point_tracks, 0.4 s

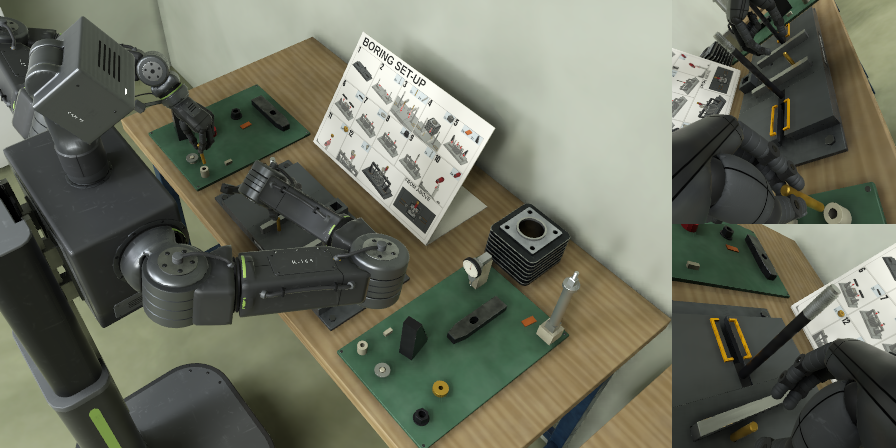R -121 -32 1434, -2 64 77, 30 -73 62, 31, tips 13 18 104, 20 61 105, 5 61 105, -8 34 55, -18 33 50. L -313 -178 1558, 0 65 76, -89 -35 30, 2, tips 12 -31 105, 20 -46 106, 6 -45 105, -8 -34 54, -18 -33 49. Base. Camera 1162, 0 -65 -76
0: (275.2, 167.5, 1.342)
1: (273.4, 216.3, 1.418)
2: (281.8, 199.1, 1.450)
3: (0.013, 0.018, 0.104)
4: (0.020, 0.061, 0.105)
5: (0.005, 0.061, 0.105)
6: (-0.008, 0.034, 0.055)
7: (-0.018, 0.033, 0.050)
10: (190.2, 104.6, 1.467)
11: (194.7, 144.0, 1.561)
12: (202.7, 147.0, 1.555)
13: (0.012, -0.031, 0.105)
14: (0.020, -0.046, 0.106)
15: (0.006, -0.045, 0.105)
16: (-0.008, -0.034, 0.054)
17: (-0.018, -0.033, 0.049)
base: (0.000, 0.000, 0.000)

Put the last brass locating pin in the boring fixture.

0: (314.9, 166.2, 1.307)
1: (309.4, 217.4, 1.385)
2: (324.5, 190.6, 1.425)
3: (0.013, 0.005, 0.104)
4: (0.020, 0.073, 0.105)
5: (0.005, 0.074, 0.105)
10: (200.4, 82.5, 1.392)
11: (203.7, 126.0, 1.485)
12: (211.8, 128.4, 1.480)
13: (0.013, -0.032, 0.105)
14: (0.020, -0.046, 0.105)
15: (0.006, -0.044, 0.105)
